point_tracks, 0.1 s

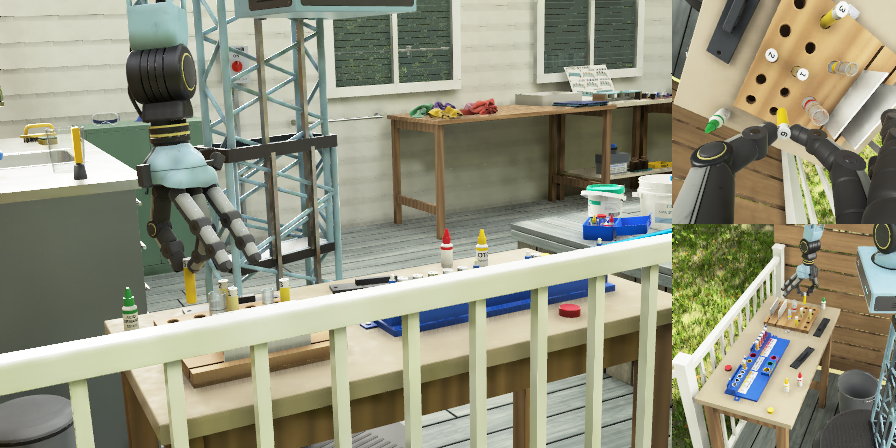R -229 52 1203, 10 98 17, 78 3 -63, 10, tips 0 -18 175, 30 114 166, 0 15 177, -30 117 163. Camera 432, -5 -98 -21
0: (175.1, 179.3, 1.182)
1: (178.9, 256.4, 1.212)
2: (191.9, 257.5, 1.193)
3: (0.000, -0.018, 0.175)
4: (0.030, 0.114, 0.166)
5: (0.000, 0.015, 0.177)
6: (-0.030, 0.117, 0.163)

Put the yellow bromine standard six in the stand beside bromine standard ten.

0: (211.6, 158.1, 1.188)
1: (216.8, 235.3, 1.216)
2: (225.7, 235.9, 1.203)
3: (0.000, -0.009, 0.172)
4: (0.030, 0.106, 0.171)
5: (0.000, 0.001, 0.173)
6: (-0.030, 0.109, 0.169)
